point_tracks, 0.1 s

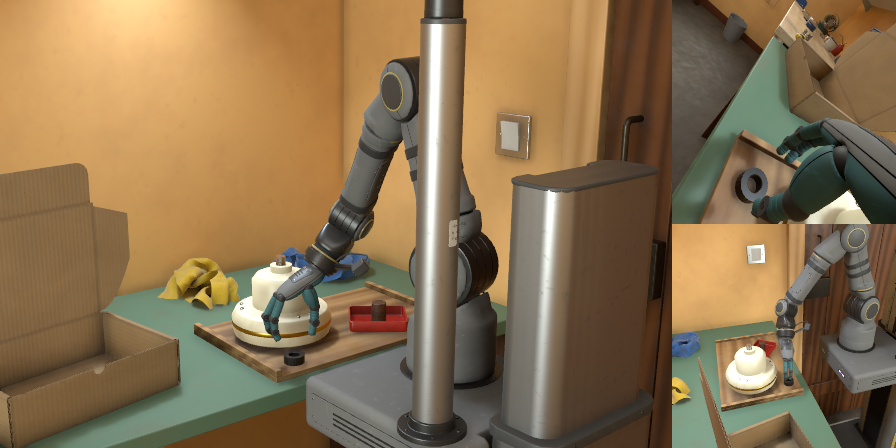R -71 183 1514, 0 97 25, -95 7 -31, 50, tips 13 8 105, 20 71 105, 5 70 105. Base. Camera 617, 0 -97 -25
0: (292.7, 263.0, 1.484)
1: (312.7, 328.0, 1.525)
2: (273.4, 332.6, 1.503)
3: (0.013, 0.008, 0.105)
4: (0.020, 0.071, 0.105)
5: (0.005, 0.070, 0.105)
base: (0.000, 0.000, 0.000)

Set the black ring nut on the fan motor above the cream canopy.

0: (293.2, 270.7, 1.487)
1: (313.0, 335.0, 1.529)
2: (274.1, 340.5, 1.504)
4: (0.020, 0.071, 0.106)
5: (0.005, 0.071, 0.105)
